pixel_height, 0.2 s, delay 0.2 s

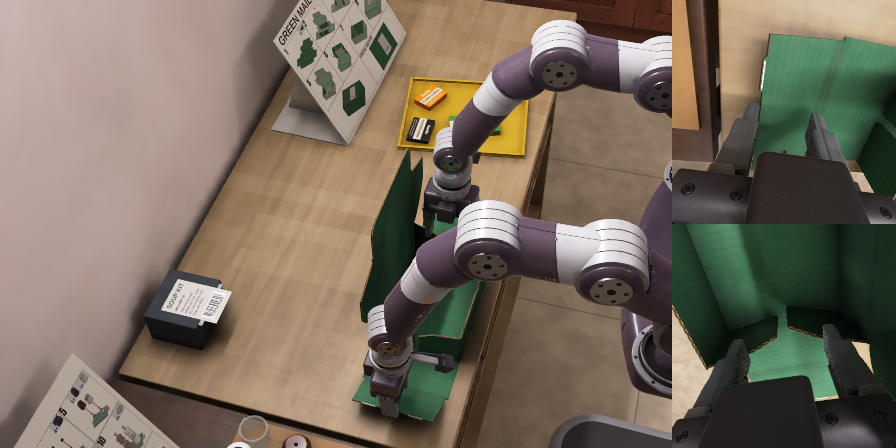R 118 1402 1207, 0 100 0, -94 0 34, 73. L -4 1436 868, 2 100 7, 34 -7 94, 47. Base. Camera 1489, -6 75 66, 100 7 0

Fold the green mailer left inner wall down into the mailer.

R450235077499500499501 L400372077501500499499 B500500500
